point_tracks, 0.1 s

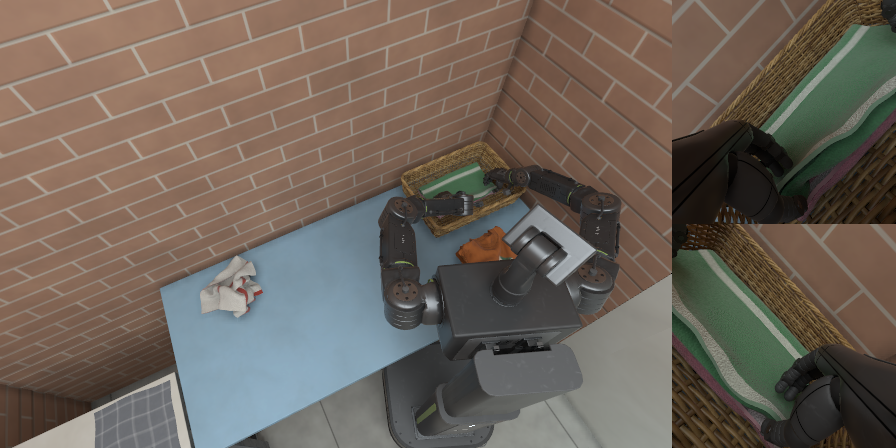R 614 -147 1528, 4 48 88, -54 -72 42, 28, tips 13 19 104, 18 60 105, 3 60 105, -10 60 102, -23 62 92. L 421 -63 1493, 6 48 87, 29 83 -48, 29, tips 13 -19 104, 18 -60 105, 3 -60 105, -10 -60 102, -23 -62 91. Base. Camera 1328, -7 -52 -85
0: (499.7, 167.6, 1.422)
1: (494.0, 190.1, 1.517)
2: (485.3, 181.8, 1.538)
3: (0.013, 0.019, 0.104)
4: (0.018, 0.060, 0.105)
5: (0.003, 0.060, 0.105)
6: (-0.010, 0.060, 0.102)
7: (-0.023, 0.062, 0.092)
10: (449.6, 189.5, 1.388)
11: (446.1, 211.8, 1.482)
12: (440.8, 201.7, 1.505)
13: (0.013, -0.019, 0.104)
14: (0.018, -0.060, 0.105)
15: (0.003, -0.060, 0.105)
16: (-0.010, -0.060, 0.102)
17: (-0.023, -0.062, 0.091)
base: (0.000, 0.000, 0.000)

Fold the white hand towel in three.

0: (501.0, 167.0, 1.413)
1: (495.8, 190.4, 1.507)
2: (485.9, 180.8, 1.530)
3: (0.013, 0.013, 0.104)
4: (0.018, 0.066, 0.105)
5: (0.003, 0.066, 0.105)
6: (-0.010, 0.066, 0.102)
7: (-0.023, 0.068, 0.092)
10: (450.8, 188.7, 1.380)
11: (447.6, 212.0, 1.471)
12: (441.5, 200.3, 1.498)
13: (0.013, -0.013, 0.105)
14: (0.018, -0.066, 0.105)
15: (0.003, -0.066, 0.105)
16: (-0.010, -0.066, 0.102)
17: (-0.023, -0.068, 0.091)
